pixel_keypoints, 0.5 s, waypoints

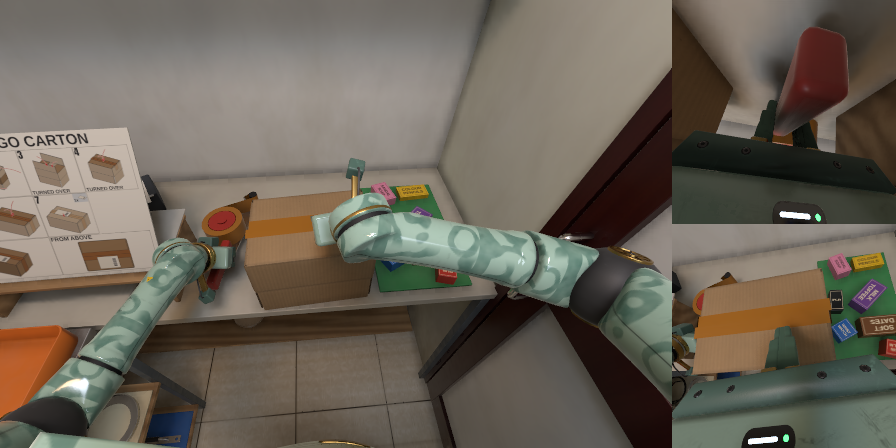R 4 -4 566, -15 -5 99, 97 -18 14, 0. L -288 77 770, 5 2 100, -100 -2 6, 22. Base. Head 5 49. Camera 672, 0 -66 -75

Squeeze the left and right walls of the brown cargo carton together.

R517499498499495499509493499 L369558519387549515395550517 B500500500
